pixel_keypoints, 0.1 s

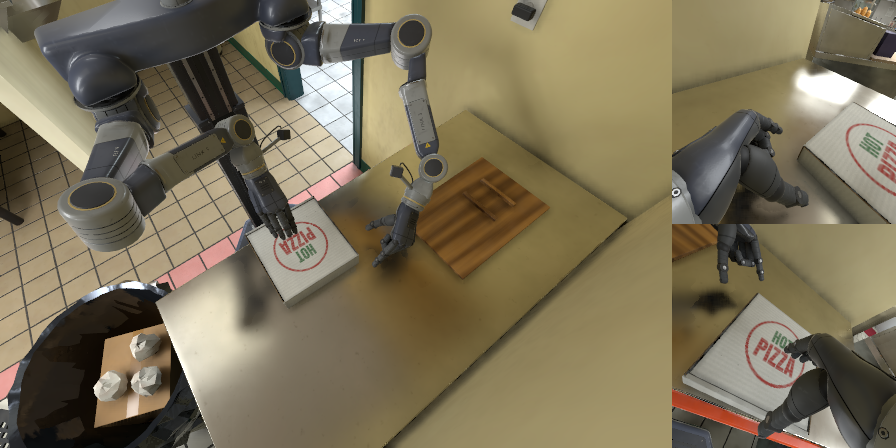R -142 -24 802, 5 50 87, 53 73 -44, 96, tips 15 -12 123, 21 106 124, 4 106 125, -13 106 122, -28 102 104. L 96 53 786, -66 44 61, -11 -86 50, 62, tips 15 5 124, 15 -99 126, 6 -44 74, -10 -40 66, -22 -39 59. Base. Camera 1666, -6 -50 -86

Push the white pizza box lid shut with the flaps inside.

R421449457423466463445514462t500500500i500501500m500500500r500500500l500502499 L585484483543496485549538484t500500500i500501500m500500500r500500500l500500500 B500500500
